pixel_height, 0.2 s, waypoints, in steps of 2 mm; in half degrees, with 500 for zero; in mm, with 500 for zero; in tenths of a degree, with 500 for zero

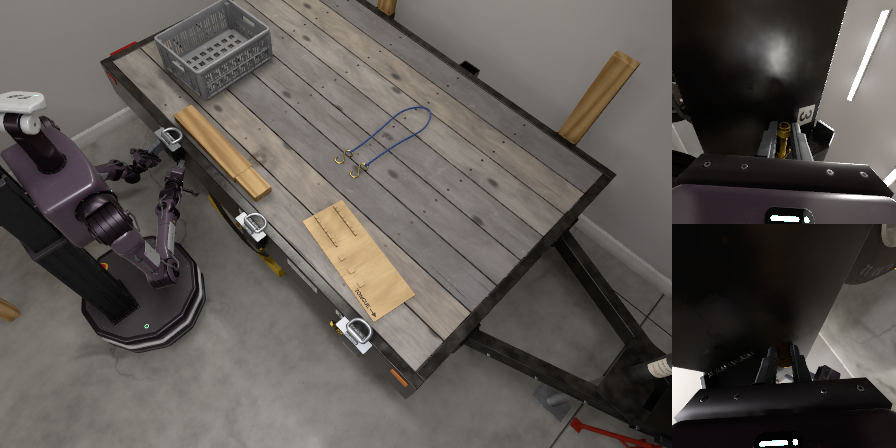R -595 1609 1158, -1 29 96, -30 91 -28, 18. L -707 1614 1277, 71 -56 43, -41 -82 -39, 18. Base. Camera 2246, 3 88 48, 100 -4 0

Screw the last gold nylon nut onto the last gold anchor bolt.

R181164319501500500482 L160142316500501499511 B500500500
